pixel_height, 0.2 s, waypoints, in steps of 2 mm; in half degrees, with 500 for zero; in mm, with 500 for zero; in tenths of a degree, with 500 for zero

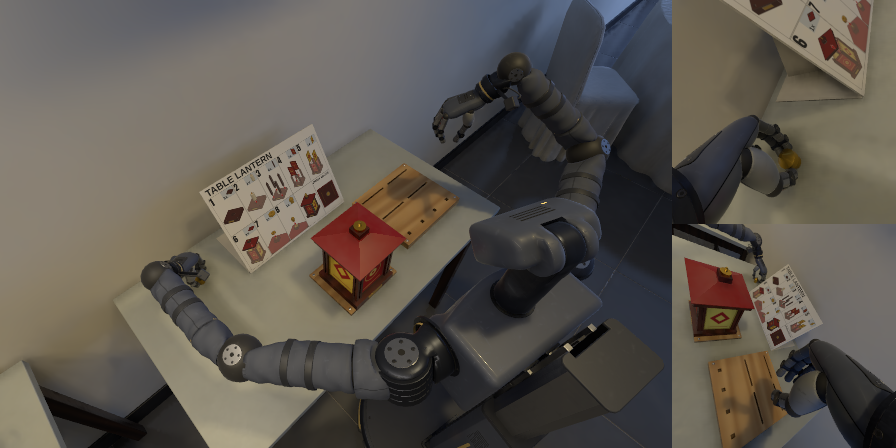R 312 651 798, 0 100 0, -100 0 5, 20, tips 15 30 124, 21 64 126, 4 65 125, -12 65 121, -27 67 109. L -422 971 539, 0 100 0, -1 0 -100, 24, tips 15 -25 124, 24 -66 125, 7 -63 125, -10 -40 63, -21 -39 57. Base. Camera 1795, 0 79 61, 100 0 0

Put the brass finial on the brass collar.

R449137572500500500499t500500500i500500500r500500500 L197276414500500500485t501491498i499505499m500504498r500500497l501500497 B500500500
